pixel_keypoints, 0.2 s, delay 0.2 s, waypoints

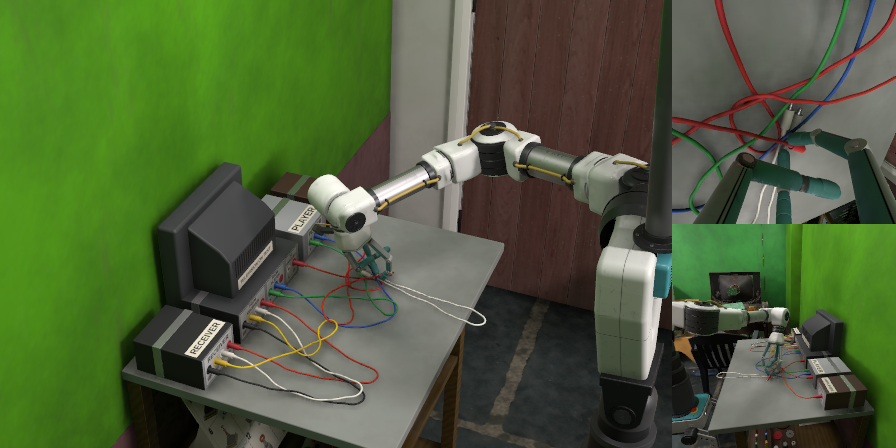R 93 117 2387, 36 59 72, 71 -67 20, 40, tips 0 53 154, 10 6 199, -12 6 200. Base. Camera 1454, -1 -83 -56

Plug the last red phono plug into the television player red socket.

R522529502529589501550559501i504500502m500500500 B500500500
